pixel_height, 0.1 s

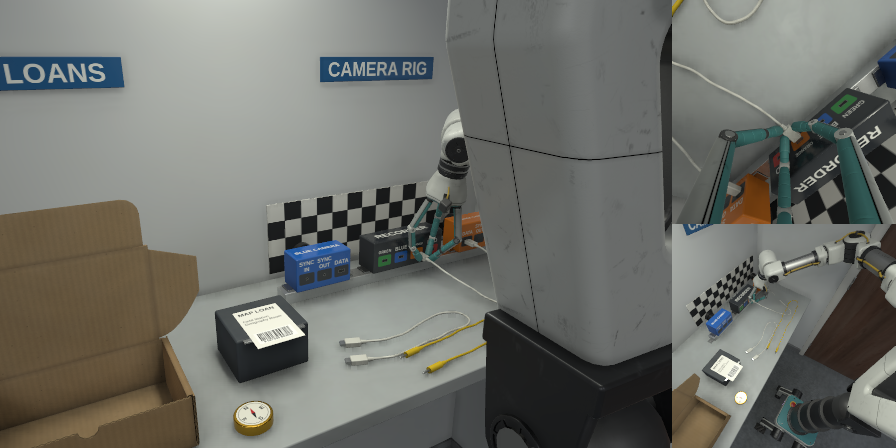R 208 425 1013, -12 97 22, -71 -24 66, 12, tips 0 -8 200, 17 10 201, -8 5 200. Base. Camera 481, 0 33 94, 100 -1 0

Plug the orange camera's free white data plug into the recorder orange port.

R426253058501500501488t500504499i486499497m509504498 B500500500
